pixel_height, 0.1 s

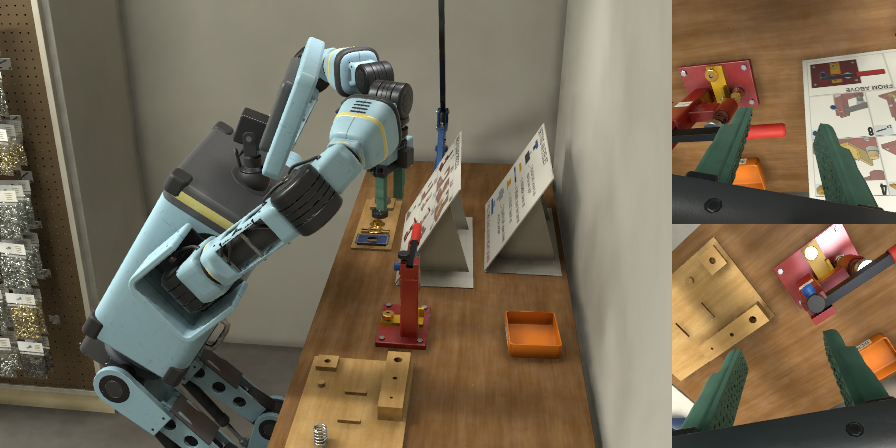R 92 688 1592, 0 100 0, 53 0 85, 60. L 85 724 1865, 6 99 -12, 50 8 86, 50. Base. Camera 1041, -1 42 91, 100 3 0

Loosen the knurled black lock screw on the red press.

R393206332500517500500 L382170309495516497500 B500500500
